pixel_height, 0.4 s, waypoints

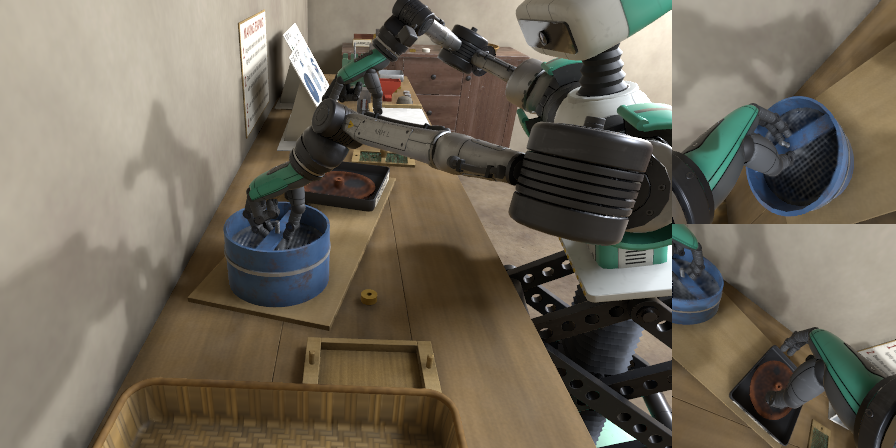R 43 273 962, 1 100 0, -100 1 2, 70, tips 15 4 124, 23 89 125, 7 89 125, -10 40 66, -21 39 59. L -88 385 687, -2 100 0, 96 2 -27, 20, tips 15 -30 124, 24 -64 125, 7 -64 125, -10 -43 56, -22 -42 51. Base. Camera 486, 1 48 88, 100 -2 0

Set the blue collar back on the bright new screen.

R353117213t500500500i500500500m500500500r500500500l500500500 L276222116500499500506t500503500i500496500m500496500r500501500l500500500
